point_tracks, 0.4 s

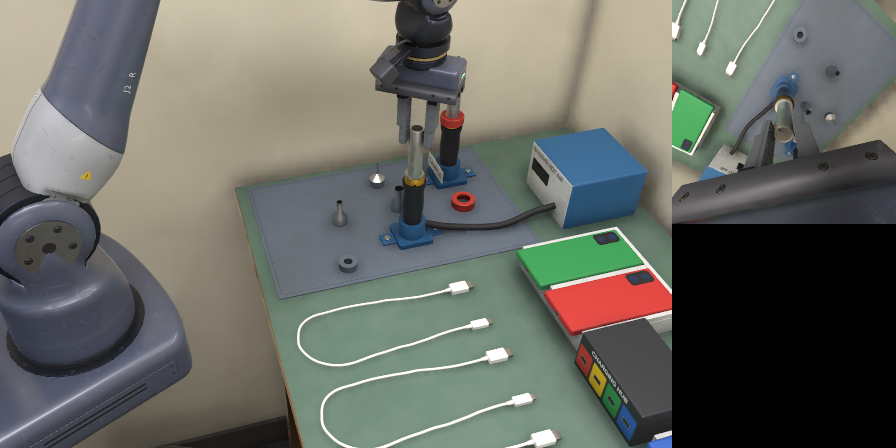R 114 -124 1009, 2 76 65, -92 -24 31, 25. Base. Camera 760, -2 -76 -66
0: (420.8, 57.4, 0.931)
1: (431.1, 138.1, 1.003)
2: (400.5, 131.6, 1.016)
base: (0.000, 0.000, 0.000)

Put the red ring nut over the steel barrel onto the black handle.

0: (421.3, 52.3, 0.927)
1: (435.0, 134.5, 0.996)
2: (397.6, 126.6, 1.013)
